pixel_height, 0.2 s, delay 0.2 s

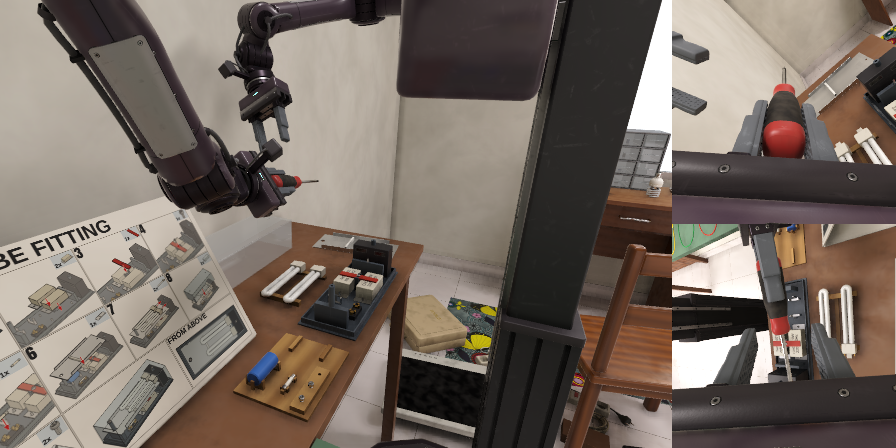R -128 119 805, 26 80 -54, -79 50 35, 49. L -101 188 731, 39 20 90, 54 74 -39, 29. Base. Camera 454, 1 35 94, 100 -2 0

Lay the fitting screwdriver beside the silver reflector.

R273141336500500500500 L270180272519500493491 B500500500
